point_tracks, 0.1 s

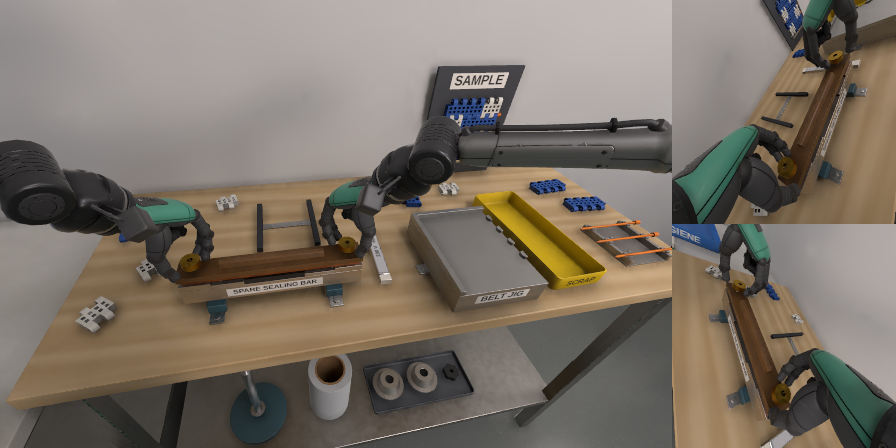R 19 32 514, -2 78 62, -77 -41 48, 38, tips 15 20 125, 24 73 125, 7 73 125, -10 40 66, -21 40 59. L -229 59 474, -4 78 63, -42 56 -71, 38, tips 15 -20 124, 24 -73 125, 7 -73 125, -10 -41 65, -21 -40 59. Base. Head -12 31. Camera 1298, 3 -78 -63
0: (350.1, 179.8, 0.439)
1: (360.3, 249.7, 0.500)
2: (332.9, 234.6, 0.528)
3: (0.015, 0.020, 0.125)
4: (0.024, 0.073, 0.125)
5: (0.007, 0.073, 0.125)
6: (-0.010, 0.040, 0.066)
7: (-0.021, 0.040, 0.059)
10: (161.8, 196.6, 0.398)
11: (171.5, 273.8, 0.453)
12: (200.3, 249.4, 0.494)
13: (0.015, -0.020, 0.124)
14: (0.024, -0.073, 0.125)
15: (0.007, -0.073, 0.125)
16: (-0.010, -0.041, 0.065)
17: (-0.021, -0.040, 0.059)
base: (0.000, 0.000, 0.000)
head: (-0.202, 0.549)

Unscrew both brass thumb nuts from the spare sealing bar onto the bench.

0: (349.8, 179.4, 0.440)
1: (355.6, 252.3, 0.495)
2: (336.9, 231.9, 0.534)
3: (0.016, 0.020, 0.124)
5: (0.006, 0.073, 0.125)
6: (-0.010, 0.041, 0.066)
10: (160.5, 196.0, 0.398)
11: (167.7, 270.0, 0.458)
12: (204.1, 250.9, 0.491)
16: (-0.010, -0.040, 0.066)
17: (-0.021, -0.039, 0.060)
